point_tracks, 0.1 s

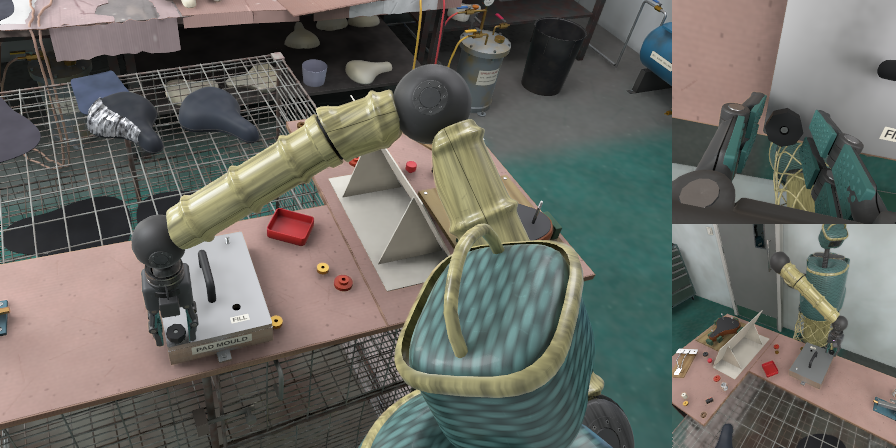R -303 195 1140, -8 72 69, 96 -12 24, 46. Base. Camera 1906, 7 -72 -69
0: (166.5, 285.0, 1.057)
1: (155.6, 329.3, 1.132)
2: (191.7, 323.5, 1.148)
base: (0.000, 0.000, 0.000)

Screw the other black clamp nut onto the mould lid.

0: (165.7, 279.5, 1.050)
1: (154.8, 324.5, 1.124)
2: (191.2, 318.7, 1.140)
